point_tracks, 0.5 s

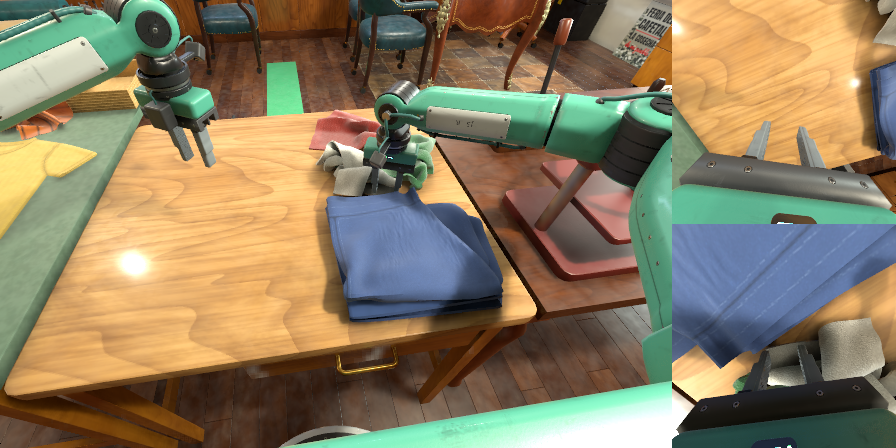R 118 -85 737, 1 67 74, -96 -19 18, 40. L -248 -122 554, 0 66 75, 93 28 -25, 39. Base. Head -8 48. Camera 1297, 0 -66 -75
0: (390.9, 144.3, 0.648)
1: (397.2, 189.6, 0.731)
2: (372.2, 185.4, 0.742)
10: (169.7, 88.7, 0.464)
11: (210.3, 158.6, 0.546)
12: (183.4, 151.2, 0.561)
base: (0.000, 0.000, 0.000)
head: (-0.140, 0.839)

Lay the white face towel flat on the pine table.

0: (390.3, 146.6, 0.652)
1: (396.5, 191.3, 0.736)
2: (371.7, 187.1, 0.747)
10: (169.6, 88.5, 0.464)
11: (210.2, 158.4, 0.546)
12: (183.4, 151.0, 0.561)
